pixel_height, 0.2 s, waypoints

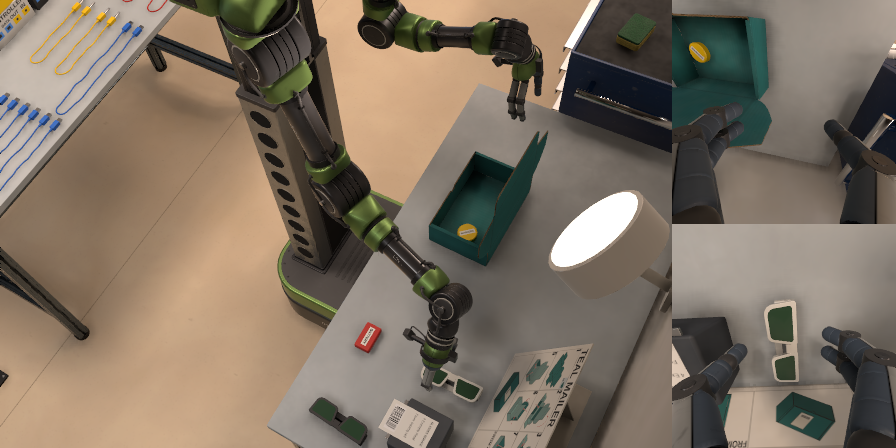R 27 1755 597, 1 100 0, 48 0 88, 82, tips 0 -50 145, 12 49 147, -12 49 146. L 293 1601 1227, 9 95 -30, 57 20 80, 90, tips 0 54 146, 12 -53 146, -12 -53 147. Base. Camera 1832, -10 86 49, 99 12 0

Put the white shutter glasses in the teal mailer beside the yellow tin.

R437373032500501500476t500513500i500488500m500487500 L527102230500500500501t500500500i500500500m500499500 B500500500
